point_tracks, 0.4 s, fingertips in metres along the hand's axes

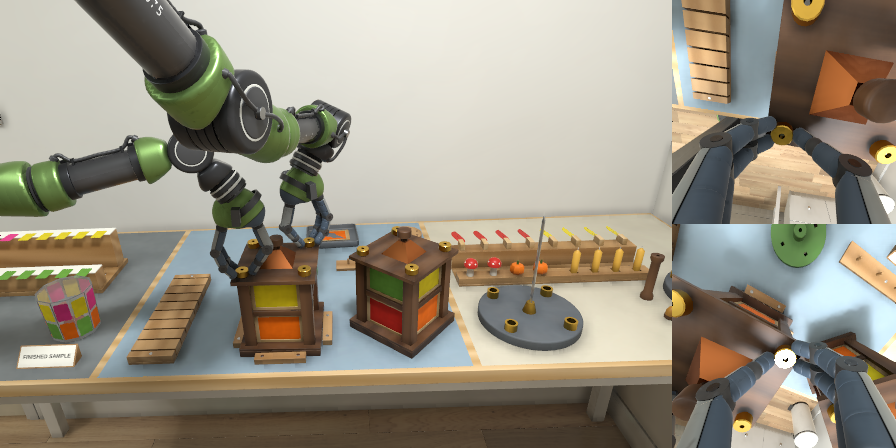R -58 29 971, 8 89 44, 83 -31 47, 18, tips 0 -18 146, 12 17 147, -12 17 147. L -172 80 872, -2 91 41, 100 -1 6, 18, tips 0 18 146, 12 -17 147, -12 -18 147. Base. Camera 624, -4 -91 -42
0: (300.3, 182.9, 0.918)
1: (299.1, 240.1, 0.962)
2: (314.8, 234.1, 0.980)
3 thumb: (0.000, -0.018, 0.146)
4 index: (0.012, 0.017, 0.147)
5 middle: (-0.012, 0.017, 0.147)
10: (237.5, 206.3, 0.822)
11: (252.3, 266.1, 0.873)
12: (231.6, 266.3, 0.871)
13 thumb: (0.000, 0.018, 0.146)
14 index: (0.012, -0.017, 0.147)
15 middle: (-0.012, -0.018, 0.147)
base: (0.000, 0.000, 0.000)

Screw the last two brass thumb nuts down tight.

0: (298.5, 184.7, 0.917)
1: (302.8, 239.9, 0.968)
2: (311.1, 236.5, 0.977)
3 thumb: (0.000, 0.015, 0.125)
4 index: (0.012, -0.011, 0.133)
5 middle: (-0.012, -0.009, 0.133)
10: (240.0, 208.5, 0.823)
11: (247.9, 268.2, 0.874)
12: (236.8, 268.0, 0.872)
13 thumb: (0.000, -0.015, 0.125)
14 index: (0.012, 0.009, 0.133)
15 middle: (-0.012, 0.010, 0.133)
